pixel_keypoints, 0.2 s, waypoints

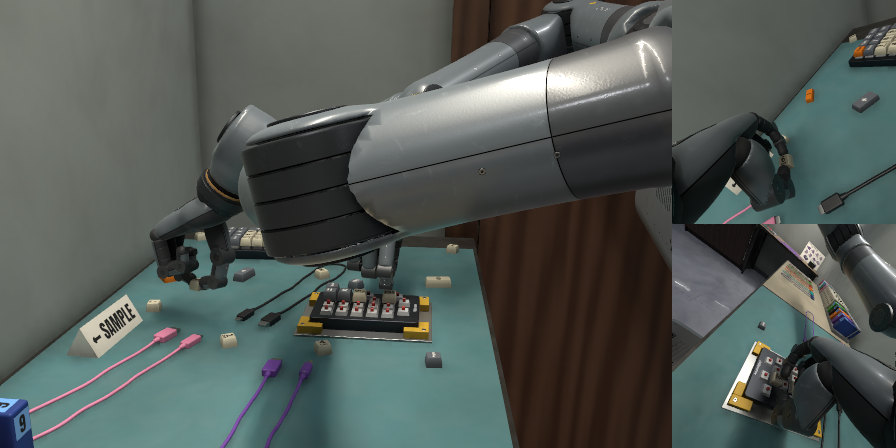R 63 78 897, 0 97 25, -31 24 -92, 9, tips 18 28 107, 25 64 109, 6 44 74, -13 41 66. L -180 83 884, 0 97 25, 91 11 -40, 4, tips 17 -31 107, 25 -60 109, 6 -44 66, -13 -41 59. Camera 348, 0 -97 -26

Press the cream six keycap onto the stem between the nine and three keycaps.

R544431508546560510538571506t500500500i500500500m500500500r500500500 L356456500367594501355590499t501497499i500502499m500500500r500500501
